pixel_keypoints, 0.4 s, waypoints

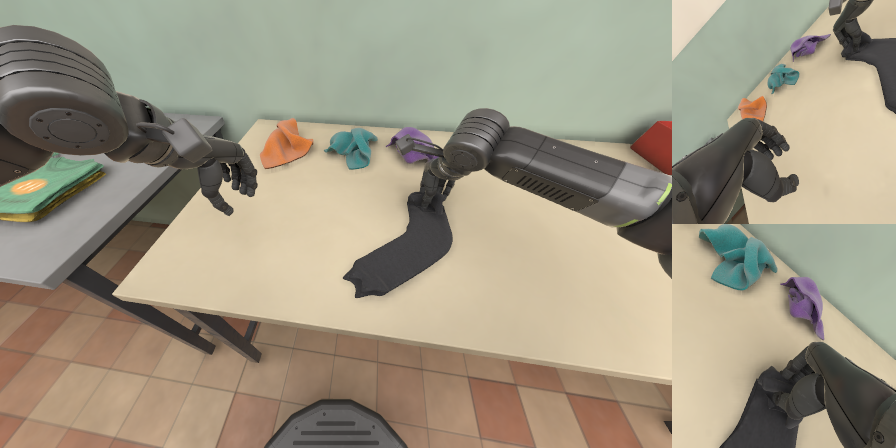R 221 -61 559, -2 72 69, 23 -67 71, 3, tips 14 32 124, 21 51 126, 2 49 126, -13 48 122, -27 49 109. L -172 -45 392, -1 66 75, -39 69 -61, 37, tips 15 -21 124, 21 -72 125, 4 -73 125, -13 -73 121, -28 -75 109. Base. Head 0 34. Camera 398, 0 -66 -75

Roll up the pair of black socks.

R603399496587469501586463492t505536484i498479490m504488493r500500500l500500500 L373362500390478495413445504t500500500m500501499r500500500l500500500 B500500500 E500500
